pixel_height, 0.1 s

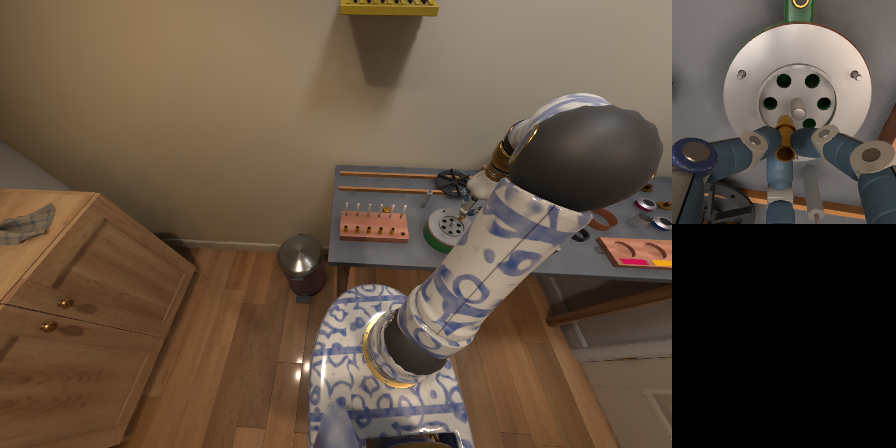R 393 536 409, -1 100 0, -94 -1 35, 7, tips 0 -11 146, 9 8 146, -11 3 146. Base. Camera 672, 0 83 56, 100 0 0

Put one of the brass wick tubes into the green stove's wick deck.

R467213119500500499493t500509496i491491494m515496493 B500500500
